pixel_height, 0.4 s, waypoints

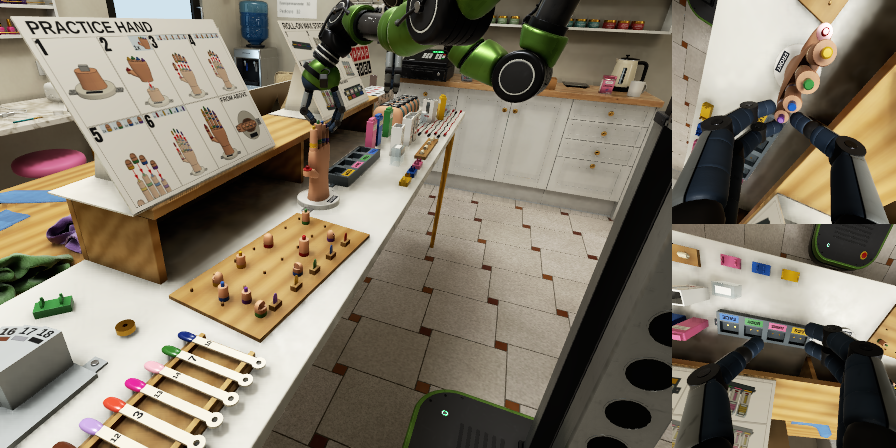R 157 161 1134, 1 100 0, -10 0 -100, 45, tips 0 -31 146, 12 31 147, -12 31 147. L -19 242 989, 10 99 -2, -99 10 -2, 11, tips 0 15 144, 12 -17 147, -12 -8 146. Base. Camera 433, 2 46 89, 100 -4 0

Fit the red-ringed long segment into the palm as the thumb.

R390084272500500500499t500500500i500500500m500500500 L324111231500500500515t500506501i500497500m500487501
